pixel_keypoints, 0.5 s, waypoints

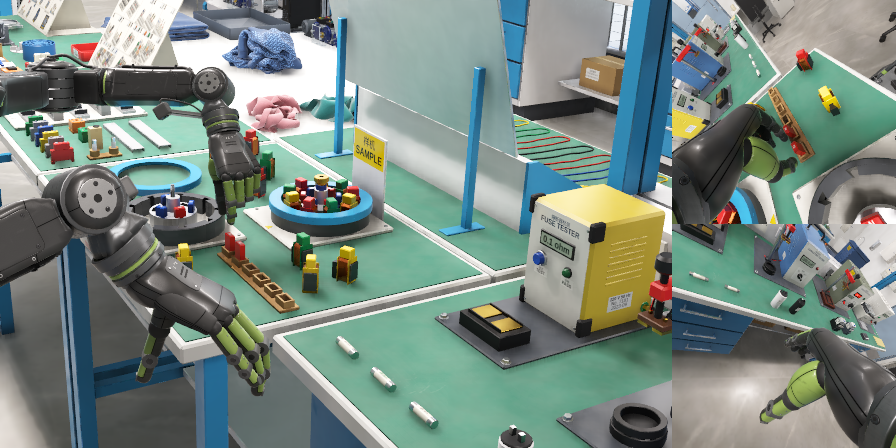R -140 155 1039, -3 92 38, 100 2 4, 96, tips 15 -12 123, 21 106 124, 4 106 125, -13 107 122, -28 104 102. L -191 -20 1750, -3 92 38, -43 -36 83, 15, tips 15 -25 124, 16 -68 126, 6 -44 74, -10 -40 66, -22 -39 59. Base. Camera 733, 3 -92 -38

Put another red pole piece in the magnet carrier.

R363565500310720500422722500 L394398497390489499399501497t500500500i500500500m500500499r500500499l500500500
